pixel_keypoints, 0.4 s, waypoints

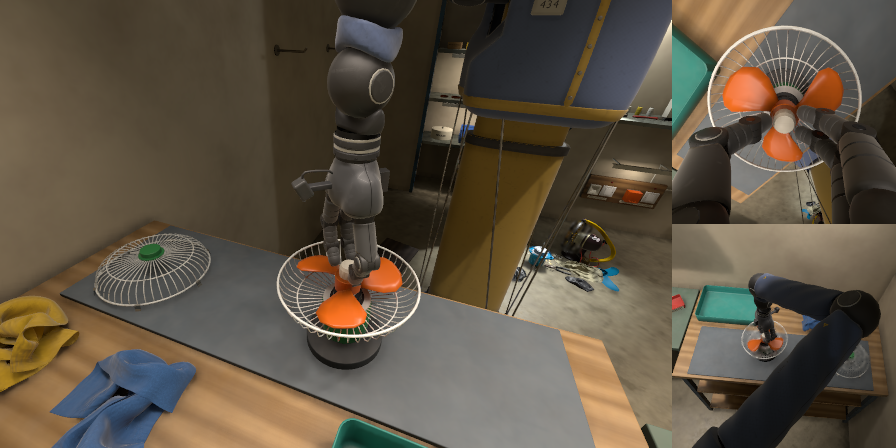R 21 62 495, -3 85 52, -33 -50 80, 31, tips 0 -27 176, 15 26 178, -15 26 178. Base. Camera 490, 4 -86 -51

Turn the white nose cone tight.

R516455498521566512504546487t500501500i500492500m500494500
